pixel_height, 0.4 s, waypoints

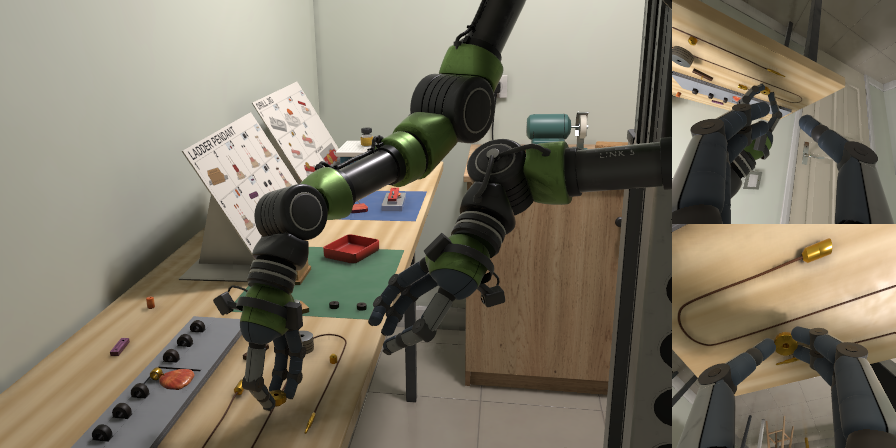R -105 500 815, 0 100 0, 44 0 90, 17, tips 0 -18 145, 12 16 147, -12 17 147. L 46 399 778, -71 71 -2, 13 10 -99, 32, tips 0 25 145, 12 -24 147, -12 -24 146. Base. Camera 542, -2 32 95, 100 5 0

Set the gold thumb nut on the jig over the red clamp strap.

R273375064497499503485t500508497i500493498m500492498 L389330142500500500501t500500500i500500500m500500500
